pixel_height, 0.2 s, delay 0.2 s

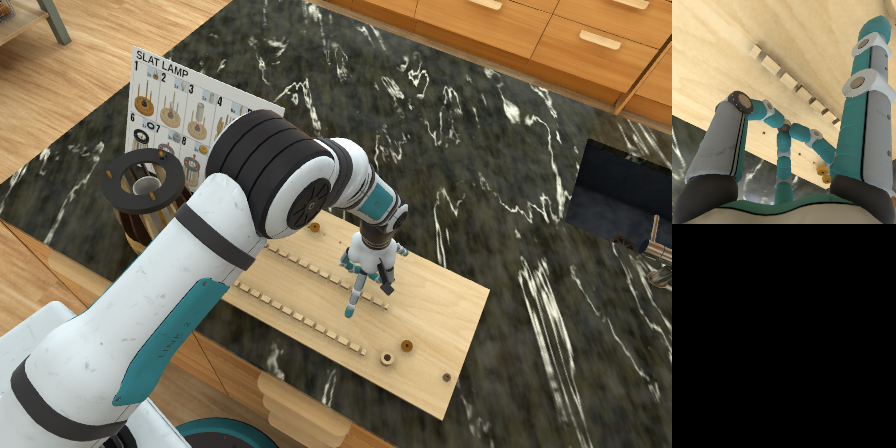R 133 904 469, 0 100 0, -75 1 66, 12, tips 0 -13 132, 105 -34 136, 8 12 132, -9 12 133, -101 -33 139. Base. Camera 954, 6 83 55, 100 -7 0

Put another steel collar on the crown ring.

R347247139500496499488t500501499i500500500m498498498r502498498l496498497 B500500500
